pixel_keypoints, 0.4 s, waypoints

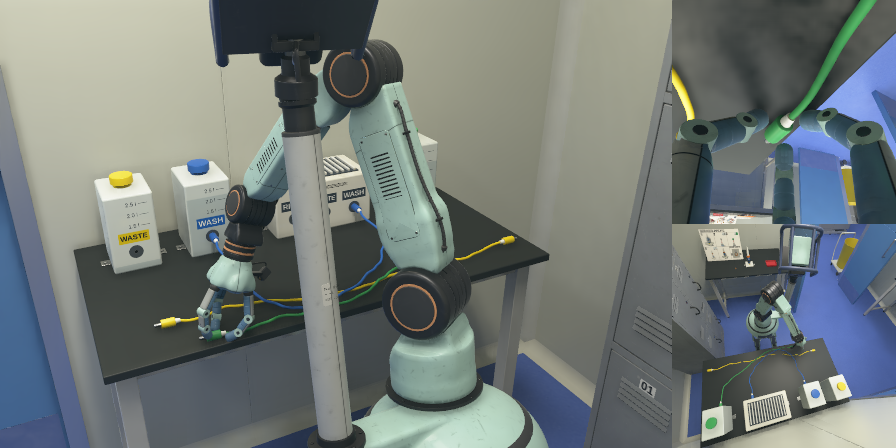R -228 206 1230, -26 96 13, 38 23 -90, 33, tips 0 -24 146, 20 13 146, -21 13 147. Base. Camera 1521, -1 -90 -43

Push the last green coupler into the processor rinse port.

R398571501382653495385664506t500507500i494495501m509495500 B500500500
